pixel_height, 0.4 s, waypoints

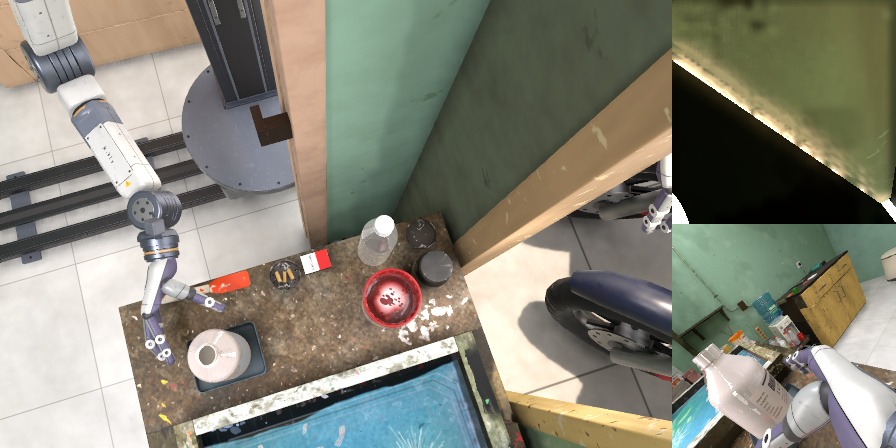R -232 999 42, 70 30 -65, -67 -2 -74, 96, tips 15 -13 123, 21 106 124, 4 107 126, -13 107 122, -28 104 102. L 388 683 216, 0 100 0, -30 0 96, 96, tips 15 12 123, 21 -106 124, 4 -106 125, -13 -107 122, -28 -104 102. Camera 1092, 1 97 23, 100 -1 0

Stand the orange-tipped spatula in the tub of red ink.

R193331093500500500476t500499500i494499500m502437451r503432456l507434482
